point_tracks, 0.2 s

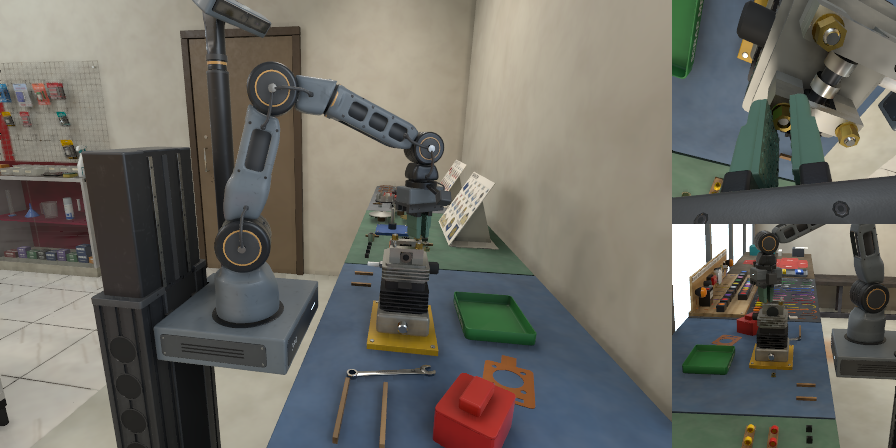R 189 17 845, -1 97 23, -91 9 -41, 12. Base. Camera 456, 1 -97 -25
0: (420.3, 178.2, 0.817)
1: (422.7, 229.6, 0.852)
2: (411.3, 231.0, 0.839)
base: (0.000, 0.000, 0.000)

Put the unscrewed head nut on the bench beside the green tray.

0: (420.6, 178.0, 0.817)
1: (420.7, 229.5, 0.850)
2: (414.2, 230.6, 0.840)
